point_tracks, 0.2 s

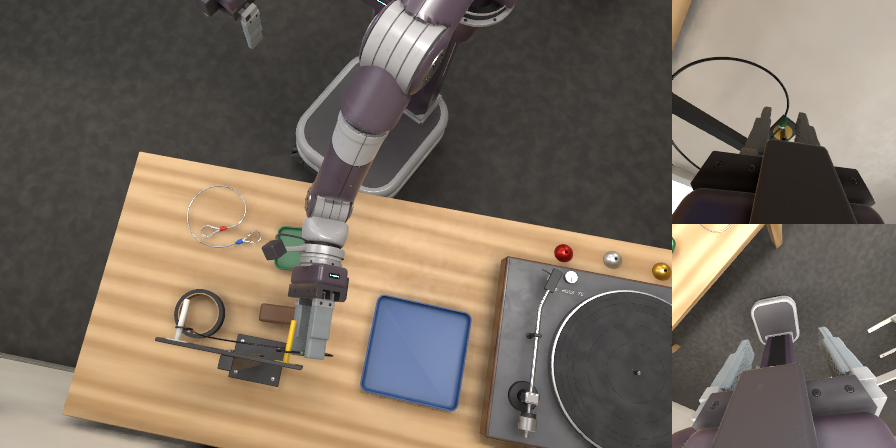R -182 -353 935, 0 23 97, -78 -61 14, 94. L -41 184 788, -14 97 -20, 50 -11 -86, 36. Base. Camera 1888, 0 -23 -97
0: (215.9, -25.7, 0.818)
1: (255.7, 39.3, 0.926)
2: (206.6, 3.0, 0.943)
10: (318.6, 267.6, 0.812)
11: (315.8, 349.8, 0.764)
12: (298.4, 346.2, 0.812)
base: (0.000, 0.000, 0.000)

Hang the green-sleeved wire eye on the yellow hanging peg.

0: (215.9, -25.8, 0.818)
1: (255.7, 39.2, 0.926)
2: (206.6, 3.0, 0.943)
10: (319.0, 267.0, 0.813)
11: (316.2, 349.1, 0.765)
12: (298.8, 345.6, 0.813)
